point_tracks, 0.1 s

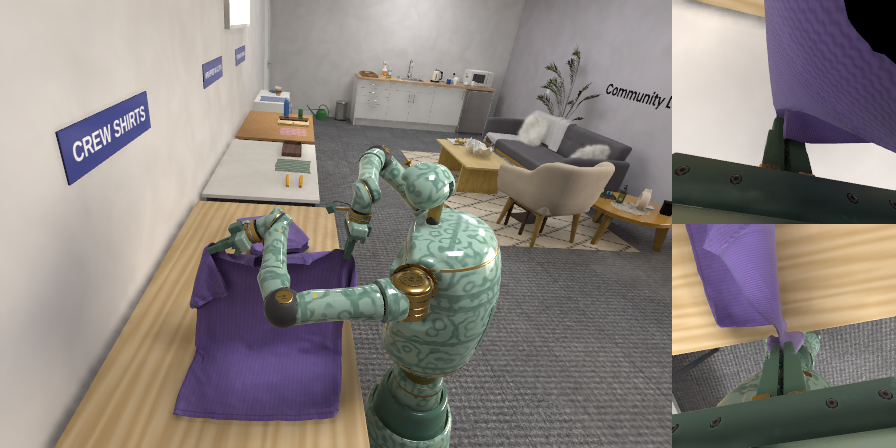R 33 91 1172, -26 87 43, -11 -47 88, 3. L -361 73 1127, -92 36 12, 6 45 -89, 3. Base. Camera 1781, 9 -88 -46
0: (356.9, 218.7, 1.120)
1: (346.3, 255.0, 1.162)
2: (345.4, 251.0, 1.182)
10: (248.5, 233.2, 1.113)
11: (210.8, 249.8, 1.117)
12: (212.6, 245.9, 1.137)
base: (0.000, 0.000, 0.000)

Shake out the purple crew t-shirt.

0: (354.1, 222.4, 1.166)
1: (344.0, 257.0, 1.209)
2: (343.2, 253.6, 1.227)
10: (249.7, 236.7, 1.155)
11: (213.7, 252.3, 1.163)
12: (215.3, 248.8, 1.181)
